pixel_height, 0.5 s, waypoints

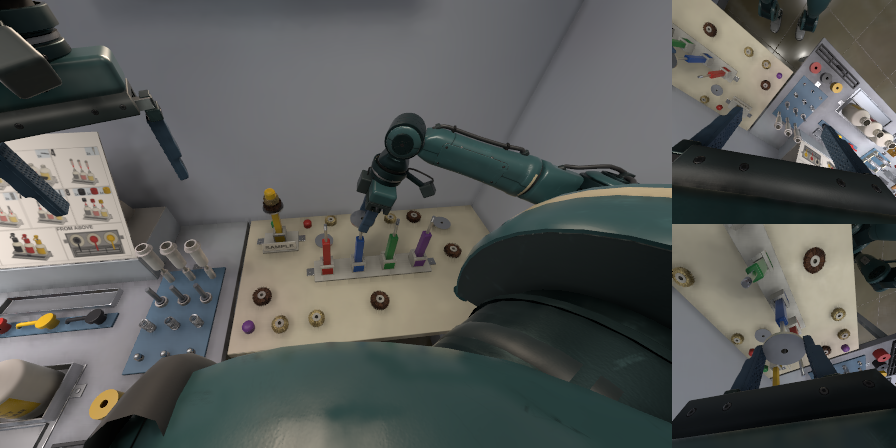R 66 406 398, -25 97 3, -11 0 -99, 53. L -242 173 223, 0 100 0, -85 0 -52, 110. Base. Head -31 47. Camera 621, 0 73 68, 100 0 0

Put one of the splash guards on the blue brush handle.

R363219207500500500488 L121183448 B500500500
